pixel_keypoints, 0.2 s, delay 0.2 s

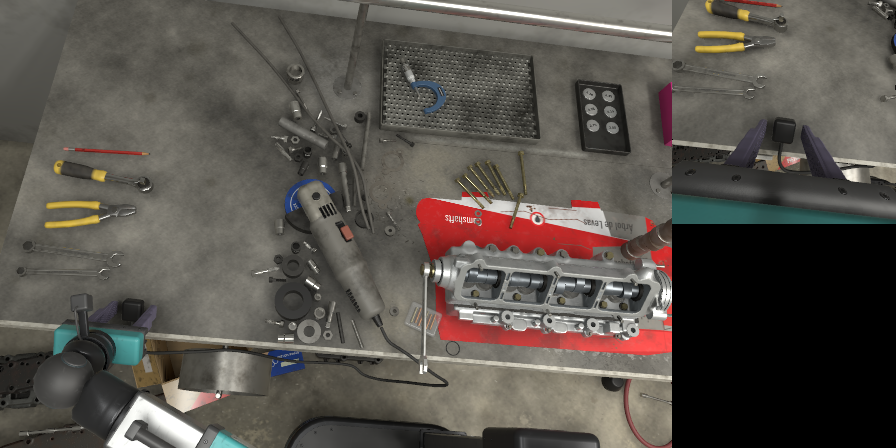R -376 161 981, -4 -19 98, 99 12 6, 60. Camera 1941, 10 -35 -93

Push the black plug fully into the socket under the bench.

R272667500285627501308630499
